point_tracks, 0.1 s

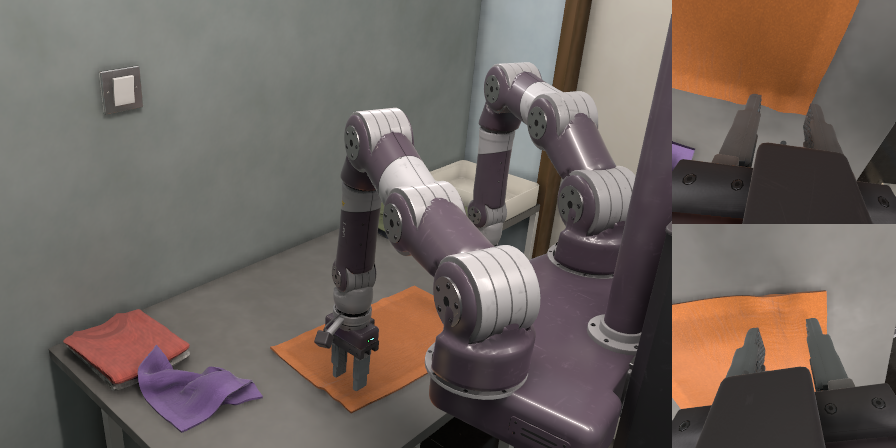R 308 176 1565, -3 90 43, 69 33 -64, 42. L 26 286 1332, -3 90 44, 69 33 -64, 43. Base. Camera 1667, 2 -90 -43
0: (480.3, 254.6, 1.514)
1: (462.7, 296.8, 1.585)
2: (485.7, 308.0, 1.545)
10: (350.9, 321.2, 1.279)
11: (360.7, 382.5, 1.312)
12: (337.0, 366.8, 1.352)
base: (0.000, 0.000, 0.000)

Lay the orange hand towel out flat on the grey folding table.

0: (472.2, 243.2, 1.512)
1: (454.5, 286.6, 1.582)
2: (478.7, 296.5, 1.545)
10: (355.9, 308.6, 1.274)
11: (366.8, 370.1, 1.308)
12: (340.2, 355.5, 1.345)
